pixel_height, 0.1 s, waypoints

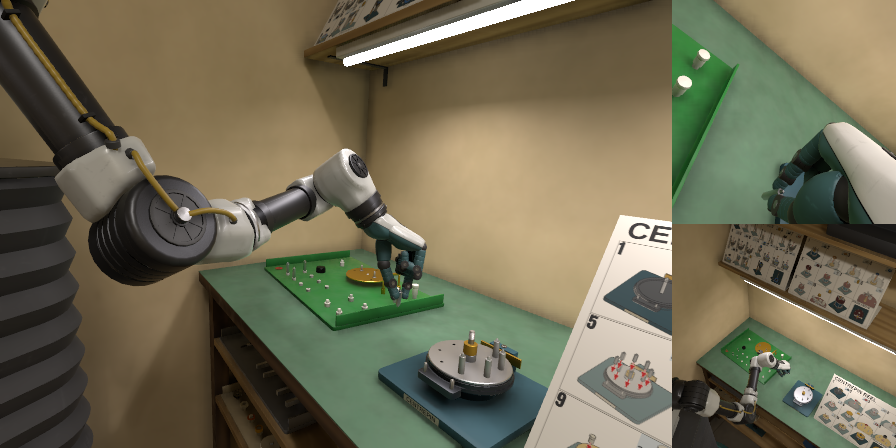R 119 232 618, 5 98 -19, 97 0 25, 0, tips 15 39 125, 16 57 126, 7 45 64, -10 42 58, -22 41 52. Base. Camera 323, 1 19 98, 100 -4 0

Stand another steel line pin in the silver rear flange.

R442301099500513500500t501510497i501490496m500500500r500500500l501500501 B500500500
